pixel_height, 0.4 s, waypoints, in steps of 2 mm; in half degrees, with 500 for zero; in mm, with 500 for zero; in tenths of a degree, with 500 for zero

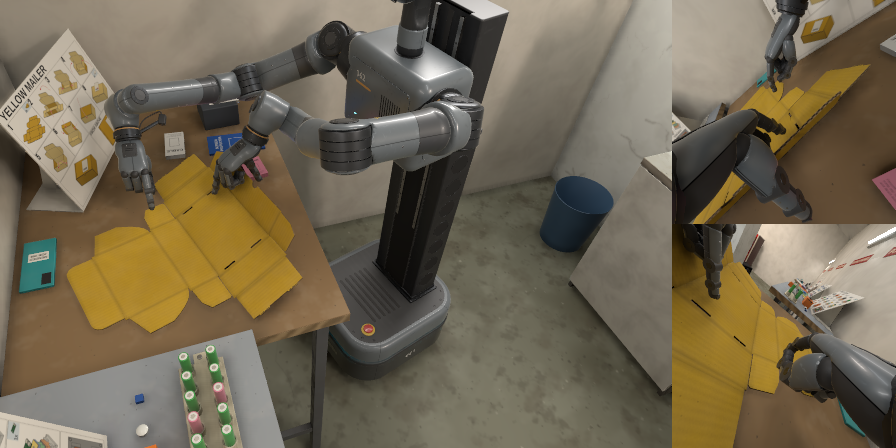R -442 894 938, 4 98 -20, 29 -20 -94, 0, tips 35 77 95, 29 109 121, 6 40 64, -13 38 59. L -212 871 959, 6 100 -6, 86 -2 51, 71, tips 18 13 122, 29 -104 124, 6 -44 75, -13 -40 67. Base. Camera 1743, 4 72 69, 100 -5 0

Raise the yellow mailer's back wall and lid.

R132190417478517495500t500499499i500500500m500500501r500500500 L243197411494511495499t500500500i500498500m500500500r500501500
